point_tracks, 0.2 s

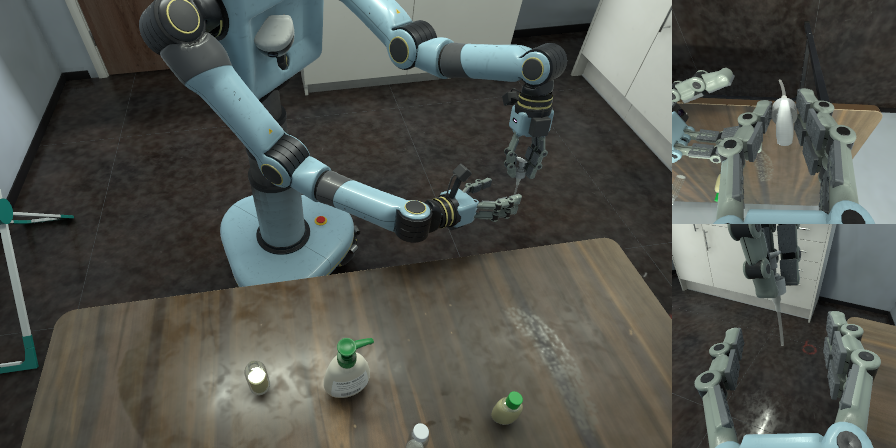R 358 -67 1018, 89 -27 36, 45 57 -69, 72. L 399 -114 1019, 4 81 58, 99 -12 9, 22. Camera 1571, -2 -66 -75
0: (456.0, 206.4, 0.975)
1: (486.2, 181.4, 1.049)
2: (515.4, 203.8, 0.986)
10: (529.9, 118.4, 0.949)
11: (528.2, 169.4, 1.021)
12: (509.6, 171.5, 1.017)

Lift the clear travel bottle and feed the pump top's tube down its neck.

0: (435.1, 219.5, 0.945)
1: (467.8, 192.5, 1.019)
2: (496.7, 216.2, 0.956)
10: (529.7, 118.3, 0.949)
11: (523.1, 169.9, 1.019)
12: (514.4, 171.0, 1.017)
